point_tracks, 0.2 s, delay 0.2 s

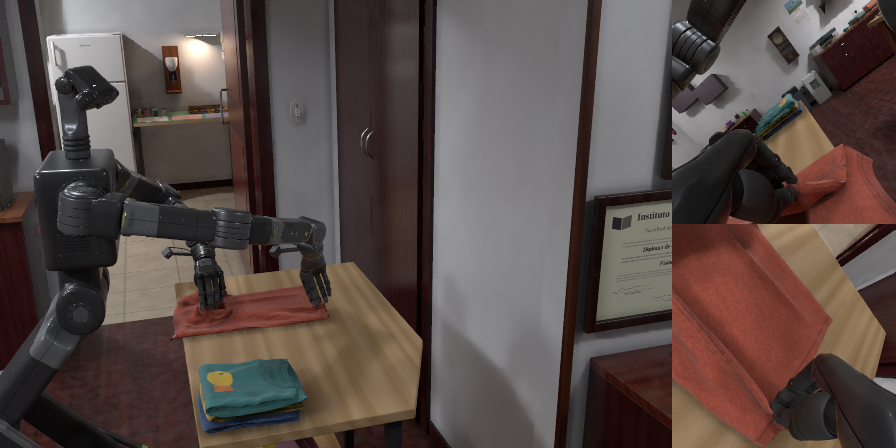R -55 220 1977, 29 96 -3, -24 10 96, 0, tips 14 43 124, 22 50 126, 4 50 126, -13 47 122, -28 49 109. L -358 224 1934, 14 98 -15, -23 18 96, 0, tips 16 -39 124, 23 -52 126, 4 -47 125, -13 -47 122, -28 -49 110. Base. Camera 834, -3 -95 -30
0: (303.2, 260.3, 1.980)
1: (316.2, 301.2, 1.968)
2: (314.7, 301.2, 1.987)
3: (0.014, 0.043, 0.124)
4: (0.022, 0.050, 0.126)
5: (0.004, 0.050, 0.126)
6: (-0.013, 0.047, 0.122)
7: (-0.028, 0.049, 0.109)
10: (200.0, 261.5, 1.951)
11: (204.7, 304.8, 1.943)
12: (205.1, 304.3, 1.924)
13: (0.016, -0.039, 0.124)
14: (0.023, -0.052, 0.126)
15: (0.004, -0.047, 0.125)
16: (-0.013, -0.047, 0.122)
17: (-0.028, -0.049, 0.110)
base: (0.000, 0.000, 0.000)

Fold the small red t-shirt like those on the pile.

0: (302.3, 263.1, 1.994)
1: (315.8, 303.4, 1.975)
2: (314.4, 303.7, 1.994)
3: (0.021, 0.082, 0.101)
4: (0.018, 0.026, 0.113)
5: (0.005, 0.036, 0.119)
10: (200.0, 267.7, 1.976)
11: (205.0, 310.4, 1.960)
12: (205.4, 309.5, 1.941)
13: (0.021, -0.076, 0.103)
14: (0.018, -0.026, 0.113)
15: (0.005, -0.036, 0.119)
